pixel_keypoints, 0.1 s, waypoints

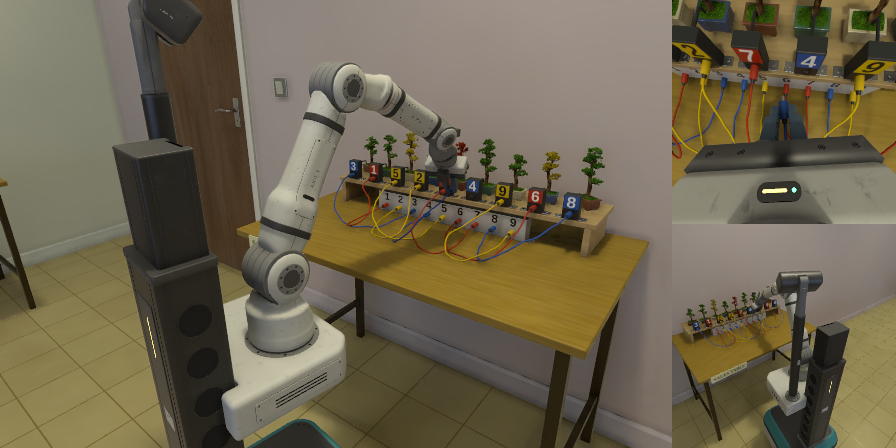R 344 -108 1371, 32 57 75, 87 14 -48, 13. Base. Camera 568, -4 -93 -36

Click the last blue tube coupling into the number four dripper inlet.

R617419519623459512629460514 B501500500
